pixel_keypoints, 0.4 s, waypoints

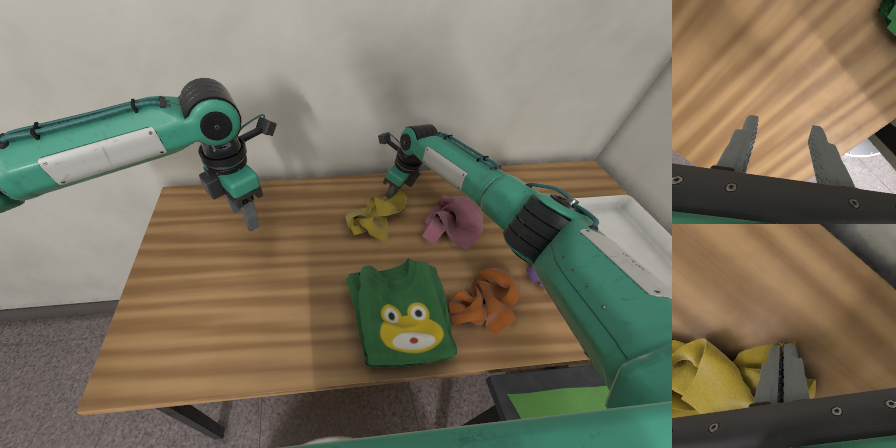R 161 -91 947, -19 54 82, 59 -60 54, 2. L -172 -17 599, 1 66 75, 65 57 -50, 50. Base. Head -6 49. Camera 1428, 0 -66 -75

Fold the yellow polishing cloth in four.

R569402471552448476555444472 L384412492414502496397471498 B500500500
